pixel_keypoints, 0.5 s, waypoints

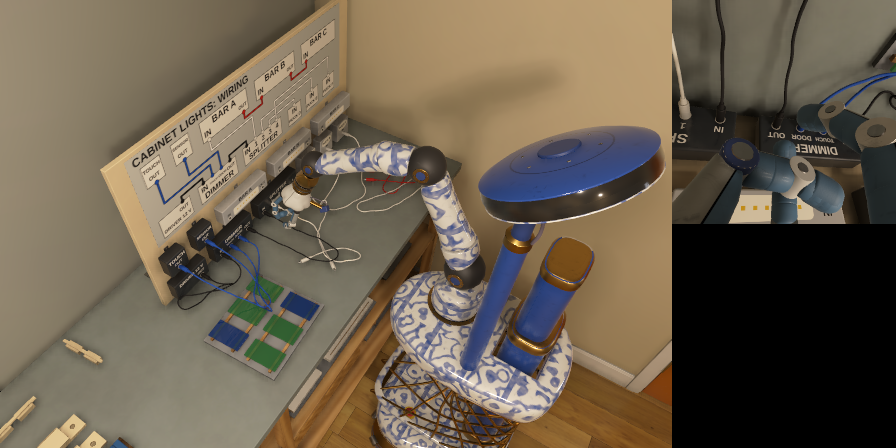R -156 -18 1636, -39 58 72, -67 36 -65, 29, tips 0 28 103, 17 10 146, -17 10 146. Base. Camera 1360, 0 -65 -76

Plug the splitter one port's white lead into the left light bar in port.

R464458496455499486443494497t500500500i500501500m500501500 B500500500
